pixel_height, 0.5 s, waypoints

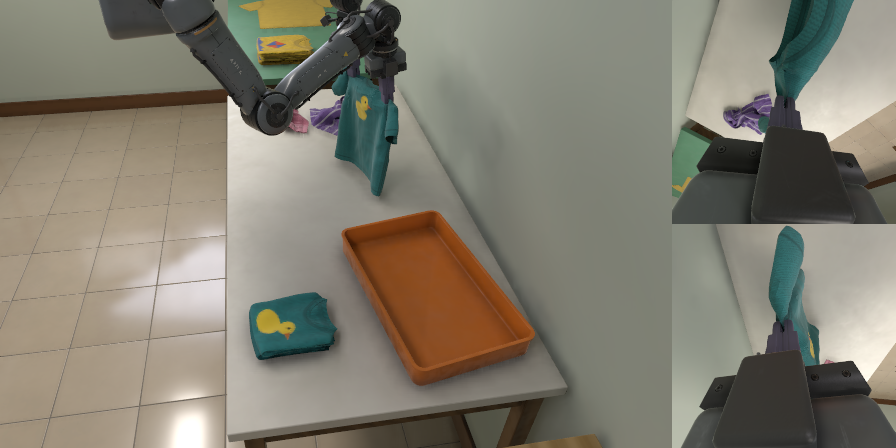R 137 625 1297, 12 99 2, -95 12 -30, 3. L 53 626 1464, 12 99 2, -80 11 -58, 3. Base. Camera 933, 0 63 78, 100 0 0

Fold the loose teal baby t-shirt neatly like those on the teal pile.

R391096306503516495498 L366069306503515496497 B500500500
